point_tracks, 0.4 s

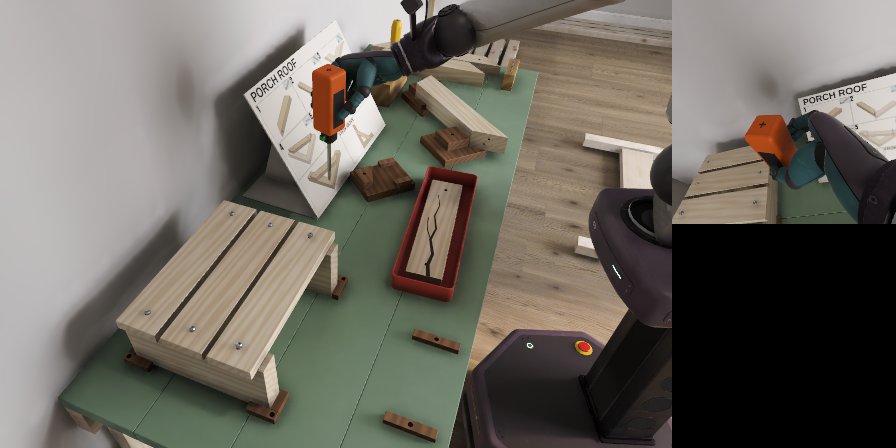R -11 -194 837, -55 84 -5, -74 -45 50, 36, tips 15 20 125, 23 71 125, 5 71 125, -10 42 56, -22 41 51. Base. Camera 721, 0 -74 -67
0: (367.5, 48.8, 0.842)
1: (341.1, 113.1, 0.823)
2: (316.7, 101.8, 0.851)
3: (0.015, 0.020, 0.125)
4: (0.023, 0.071, 0.125)
5: (0.005, 0.071, 0.125)
6: (-0.010, 0.042, 0.056)
7: (-0.022, 0.041, 0.051)
base: (0.000, 0.000, 0.000)

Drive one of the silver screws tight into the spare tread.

0: (346.7, 69.9, 0.765)
1: (321.6, 141.9, 0.746)
2: (299.7, 133.5, 0.763)
3: (0.018, 0.052, 0.115)
4: (0.021, 0.054, 0.121)
5: (0.005, 0.055, 0.119)
6: (-0.011, 0.042, 0.056)
7: (-0.021, 0.040, 0.052)
